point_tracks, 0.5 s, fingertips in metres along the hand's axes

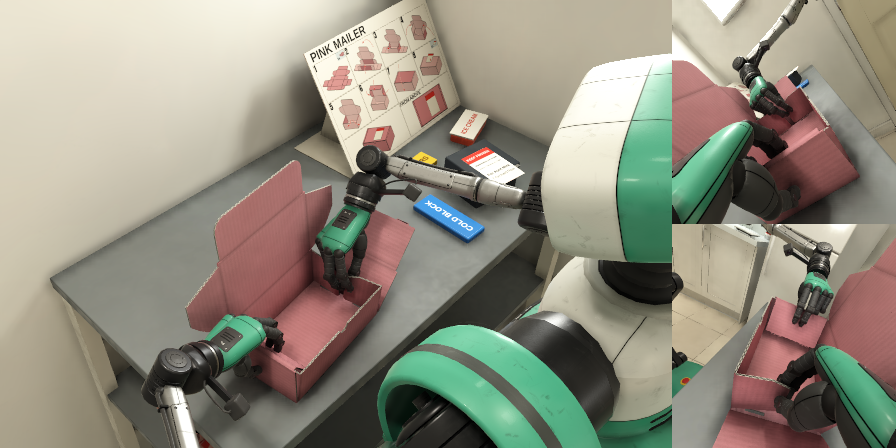R 24 107 1264, 8 90 43, -70 36 -62, 0, tips 14 43 122, 22 53 124, 5 56 124, -10 43 56, -22 42 50. L -117 217 1139, 23 44 87, -53 80 -27, 31, tips 15 -24 124, 24 -70 125, 6 -71 125, -10 -40 60, -22 -39 58. Base. Camera 983, 0 -74 -67
0: (343.1, 222.5, 1.212)
1: (352.1, 279.8, 1.270)
2: (344.5, 284.4, 1.258)
3 thumb: (0.014, 0.043, 0.122)
4 index: (0.022, 0.053, 0.124)
5 middle: (0.005, 0.056, 0.124)
6 ring: (-0.010, 0.043, 0.056)
7 little: (-0.022, 0.042, 0.050)
10: (237.3, 333.7, 1.035)
11: (254.7, 369.7, 1.132)
12: (272.2, 342.9, 1.146)
13 thumb: (0.015, -0.024, 0.124)
14 index: (0.024, -0.070, 0.125)
15 middle: (0.006, -0.071, 0.125)
16 ring: (-0.010, -0.040, 0.060)
17 little: (-0.022, -0.039, 0.058)
base: (0.000, 0.000, 0.000)

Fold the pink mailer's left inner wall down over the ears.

0: (342.8, 225.0, 1.220)
1: (353.6, 282.2, 1.276)
2: (346.0, 286.9, 1.264)
3 thumb: (0.013, 0.061, 0.113)
4 index: (0.020, 0.043, 0.119)
5 middle: (0.005, 0.045, 0.119)
6 ring: (-0.011, 0.043, 0.056)
7 little: (-0.022, 0.042, 0.051)
10: (248.3, 316.8, 1.048)
11: (257.3, 364.6, 1.131)
12: (271.1, 347.7, 1.148)
13 thumb: (0.016, -0.039, 0.120)
14 index: (0.023, -0.063, 0.124)
15 middle: (0.006, -0.063, 0.123)
16 ring: (-0.010, -0.041, 0.063)
17 little: (-0.021, -0.039, 0.057)
base: (0.000, 0.000, -0.001)
